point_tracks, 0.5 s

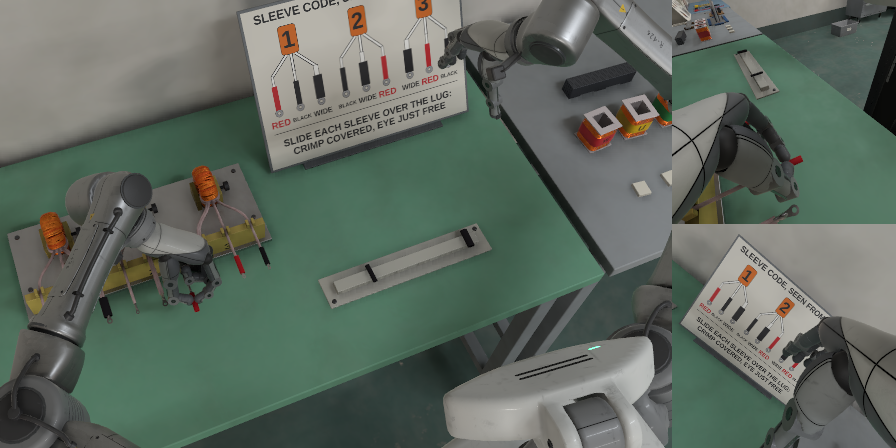R 209 -217 1215, -6 53 85, -49 -76 44, 104, tips 9 -10 133, 25 112 135, 7 113 135, -11 113 131. L -231 124 1264, 5 84 54, -96 20 -22, 0, tips 18 -42 123, 20 -59 124, 7 -47 72, -11 -45 63. Base. Camera 1211, 6 -53 -85
0: (485.5, 27.9, 1.114)
1: (491.0, 112.1, 1.188)
2: (446.6, 58.5, 1.242)
3: (0.009, -0.010, 0.133)
4: (0.025, 0.112, 0.135)
5: (0.007, 0.113, 0.135)
6: (-0.011, 0.113, 0.131)
10: (181.4, 238.1, 1.199)
11: (186.8, 300.7, 1.262)
12: (199.0, 298.0, 1.266)
13: (0.018, -0.042, 0.123)
14: (0.020, -0.059, 0.124)
15: (0.007, -0.047, 0.072)
16: (-0.011, -0.045, 0.063)
base: (0.000, 0.000, 0.000)

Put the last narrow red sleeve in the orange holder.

0: (485.5, 28.0, 1.112)
1: (491.0, 112.3, 1.187)
2: (446.6, 58.7, 1.241)
10: (179.1, 246.7, 1.183)
11: (186.8, 299.7, 1.264)
12: (198.4, 295.3, 1.270)
13: (0.018, -0.047, 0.120)
14: (0.020, -0.055, 0.122)
15: (0.007, -0.047, 0.071)
base: (0.000, 0.000, -0.001)
